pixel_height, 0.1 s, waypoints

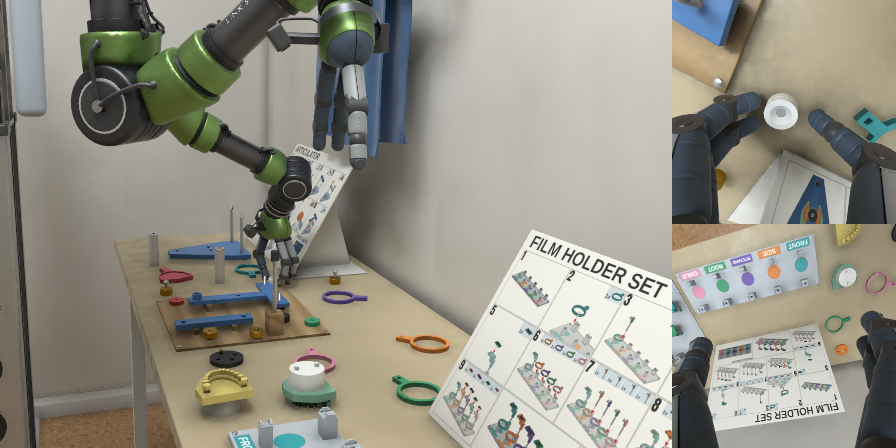R 9 89 803, -1 100 0, -21 -1 98, 126, tips 0 -75 146, 12 74 147, -12 74 147. L -123 467 1554, 4 100 -4, -72 5 70, 42, tips 0 31 146, 12 -29 147, -12 -29 147. Base. Camera 481, 1 22 98, 100 -3 0

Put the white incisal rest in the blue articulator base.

R340144393500500499500t500500500i500500500m500500500 L273276013500499500501t500500501i500500500m500500500 B501500500
